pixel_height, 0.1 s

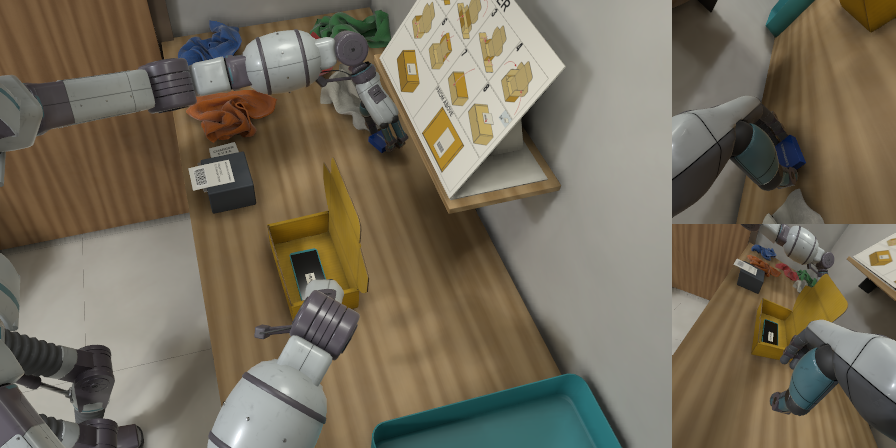R -31 1085 619, 0 100 0, 9 0 100, 56, tips 22 20 153, 30 96 155, 6 97 154. L 119 1202 1261, 15 98 11, -62 1 79, 51, tips 22 -21 153, 30 -92 154, 6 -93 154. Base. Camera 1239, 0 78 63, 100 0 0

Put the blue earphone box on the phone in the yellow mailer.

R320330155500500500499t500500500i500500500m500500500 L373129070500500500485t501489499i500507499m500503499 B500500500
